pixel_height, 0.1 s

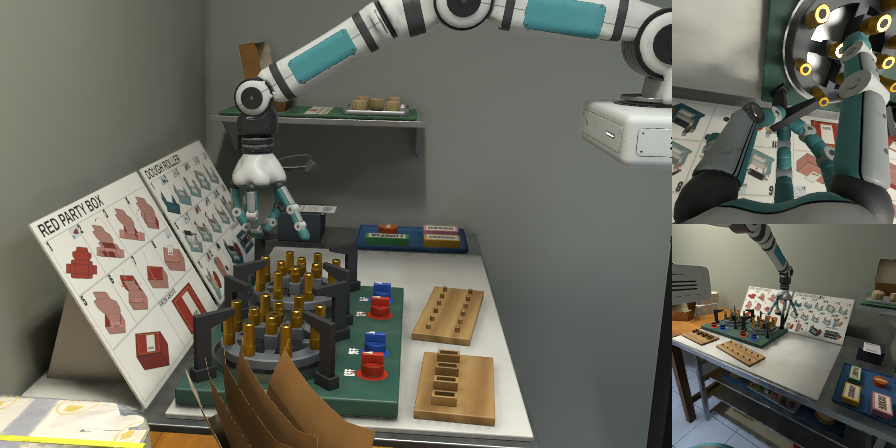R -135 373 1472, 4 100 -4, -76 1 -66, 6, tips 0 -11 146, 94 -30 144, 7 10 145, -7 9 146, -94 -30 144. Base. Camera 525, 0 24 97, 100 -2 0

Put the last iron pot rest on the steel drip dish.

R260232147500498499494t500520486i500500500m493486490r507483488l500500500 B500500500
